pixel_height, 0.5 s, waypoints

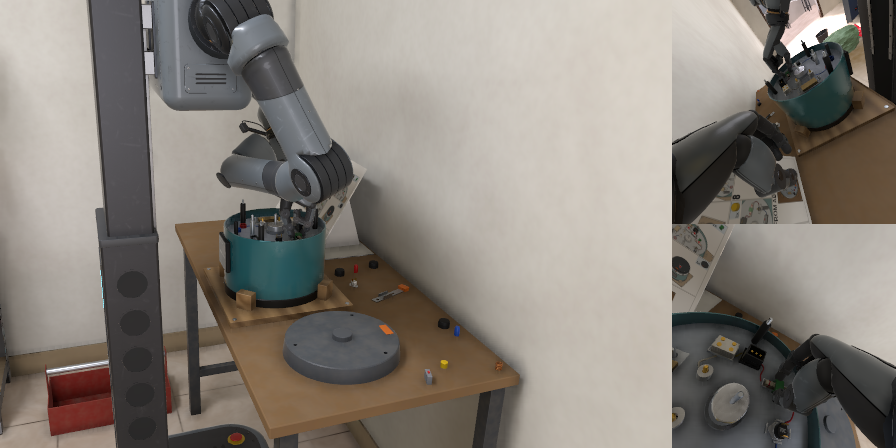R -69 503 1384, 0 100 0, 99 0 15, 3, tips 16 33 124, 25 60 125, 6 44 66, -13 41 59. L -136 480 1702, 0 100 0, -52 0 85, 22, tips 17 -28 123, 25 -66 124, 6 -66 124, -13 -41 67. Base. Camera 682, 1 33 94, 100 -5 0

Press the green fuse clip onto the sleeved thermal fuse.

R297230181500500500506t500497500i500503500m500500501r500500501 L280184202500500500501t500500500i500500500m500500500r500500500 B500500500
